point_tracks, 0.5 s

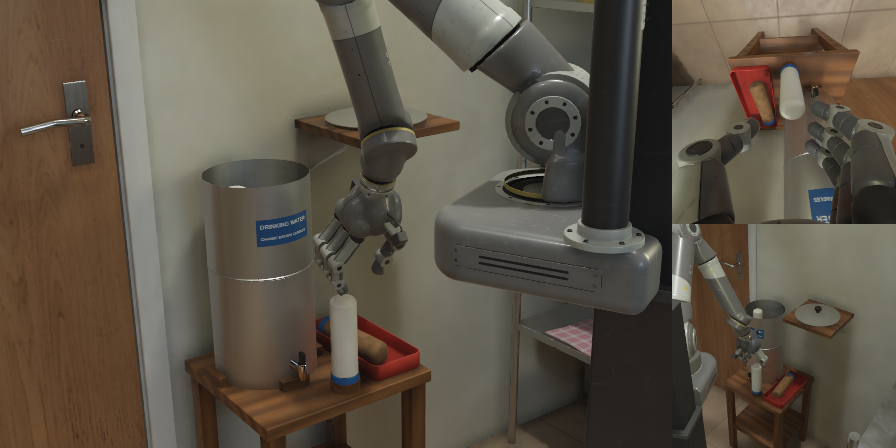R 38 80 1672, -16 79 59, -88 15 -45, 66, tips 0 -46 176, 30 43 178, 0 43 178, -30 43 178. Base. Camera 1356, -3 -95 -32
0: (368.5, 214.1, 1.601)
1: (376.8, 263.6, 1.691)
2: (335.0, 271.9, 1.653)
3: (0.000, -0.046, 0.176)
4: (0.030, 0.043, 0.178)
5: (0.000, 0.043, 0.178)
6: (-0.030, 0.043, 0.178)
base: (0.000, 0.000, 0.000)

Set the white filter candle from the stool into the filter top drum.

0: (359.6, 218.4, 1.590)
1: (370.2, 267.3, 1.681)
2: (327.5, 276.7, 1.644)
5: (0.000, 0.044, 0.178)
6: (-0.030, 0.044, 0.178)
